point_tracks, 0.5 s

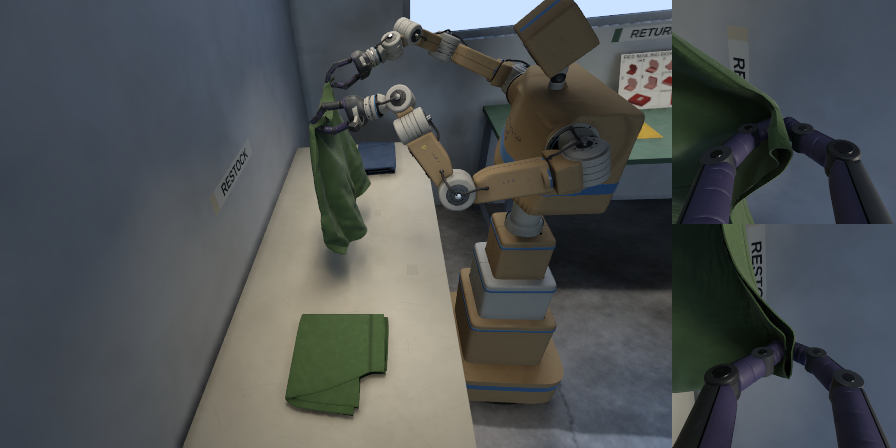R -19 -485 1237, -88 46 14, -46 -74 -50, 0, tips 0 -6 147, 0 9 147. L -54 -280 993, -92 11 38, -36 -65 -67, 0, tips 0 4 147, 0 -12 147. Base. Camera 1790, -11 -77 -63
0: (360.7, 63.0, 1.220)
1: (330.8, 83.8, 1.242)
2: (328.0, 78.4, 1.232)
3: (0.000, -0.006, 0.147)
4: (0.000, 0.009, 0.147)
10: (356.5, 110.6, 0.947)
11: (313.8, 117.6, 0.986)
12: (316.7, 123.7, 1.000)
13: (0.000, 0.004, 0.147)
14: (0.000, -0.012, 0.147)
base: (0.000, 0.000, 0.000)

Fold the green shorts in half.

0: (336.6, 96.5, 1.301)
1: (306.6, 111.6, 1.315)
2: (304.5, 106.3, 1.304)
3: (0.000, 0.027, 0.124)
4: (0.000, -0.037, 0.113)
10: (324.9, 147.0, 1.022)
11: (285.6, 150.9, 1.056)
12: (288.5, 156.3, 1.070)
13: (0.000, -0.029, 0.123)
14: (0.000, 0.034, 0.114)
